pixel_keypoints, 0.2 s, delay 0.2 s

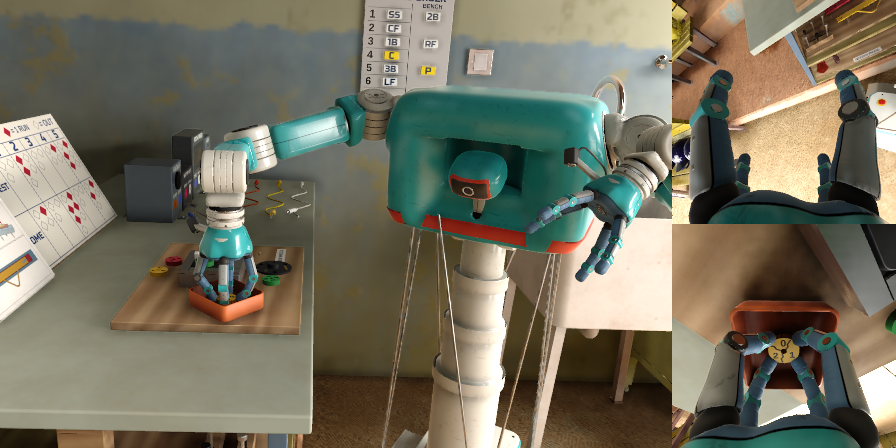R -185 121 962, -4 96 28, 100 2 8, 29, tips 0 -22 123, 21 0 123, 0 20 123, -21 0 123. L 335 32 834, -73 68 -2, -36 -36 86, 126, tips 0 73 123, 73 0 123, 0 -73 123, -73 0 123. Base. Camera 431, 5 -96 -28

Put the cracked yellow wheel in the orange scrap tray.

R390510502381610503401610501t500510496i486498494m501489495r513498494 L784448500693503500763562500 B500500500
